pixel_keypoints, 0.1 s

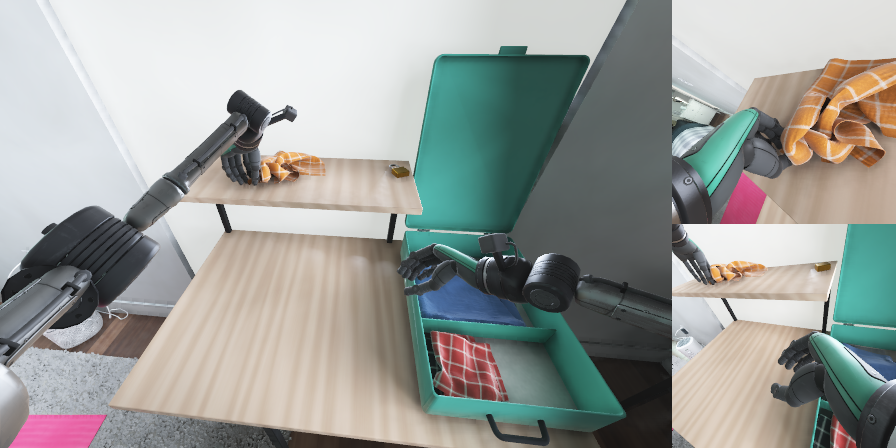R 142 111 506, -71 55 44, 1 -62 78, 31, tips 15 24 125, 21 70 126, 4 70 125, -12 71 122, -27 73 110. L -221 -118 676, 0 77 64, 67 48 -57, 10, tips 15 -37 123, 21 -61 124, 4 -62 124, -12 -59 122, -28 -61 109. Base. Head 6 37. Camera 675, 0 -78 -63

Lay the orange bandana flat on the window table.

R626537501573596506568568496t500500500i500500500m500500501r500500500l500500500 L405366503418434507414430499t503478491i499512496m500506498r500501500l500501500 B500500500 E500501
